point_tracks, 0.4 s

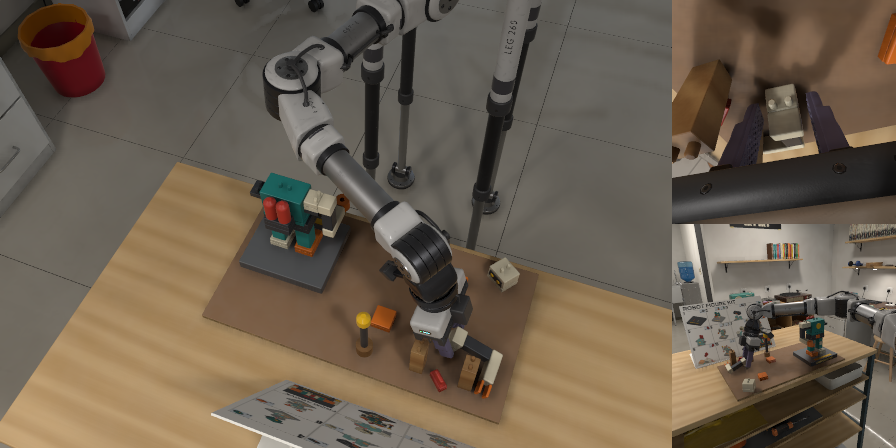R 185 181 1059, 31 63 71, 42 -76 49, 42. Base. Camera 1025, -5 -56 -82
0: (435.7, 294.4, 0.974)
1: (443.9, 352.4, 1.044)
2: (456.8, 319.4, 1.075)
base: (0.000, 0.000, 0.000)

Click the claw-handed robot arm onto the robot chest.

0: (435.4, 294.2, 0.974)
1: (447.9, 341.6, 1.054)
2: (452.5, 329.7, 1.065)
